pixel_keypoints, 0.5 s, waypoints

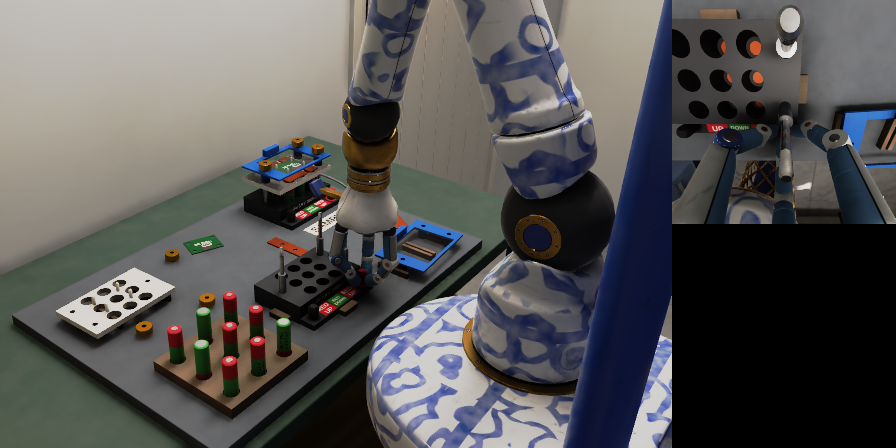R 42 75 1076, -1 88 48, 93 -17 34, 10, tips 0 -15 147, 13 8 147, -9 5 145. Base. Camera 630, 2 -88 -48

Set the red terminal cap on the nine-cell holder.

R530467500517578499538571501t500498500i501501500m498501500 B500500500
